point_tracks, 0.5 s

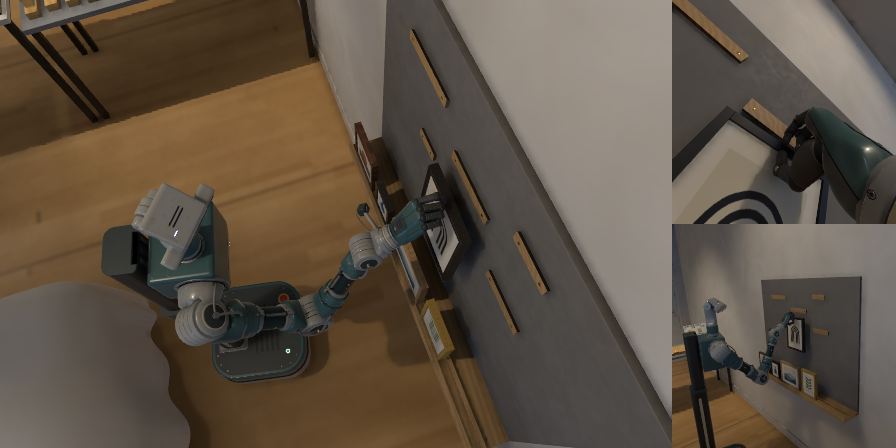R 253 -45 1121, 96 -25 14, 1 -46 -89, 3, tips 18 33 107, 19 57 108, 6 45 63, -10 43 56, -22 42 51. Base. Camera 2326, -7 -38 -92
0: (397.1, 216.4, 1.104)
1: (445.9, 205.5, 1.131)
2: (448.0, 200.5, 1.111)
3: (0.018, 0.033, 0.107)
4: (0.019, 0.057, 0.108)
5: (0.006, 0.045, 0.063)
6: (-0.010, 0.043, 0.056)
7: (-0.022, 0.042, 0.051)
base: (0.000, 0.000, 0.000)

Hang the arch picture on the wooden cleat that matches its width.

0: (400.3, 207.5, 1.057)
1: (450.9, 195.2, 1.084)
2: (453.0, 190.6, 1.066)
3: (0.019, 0.043, 0.102)
4: (0.020, 0.048, 0.103)
7: (-0.021, 0.041, 0.052)
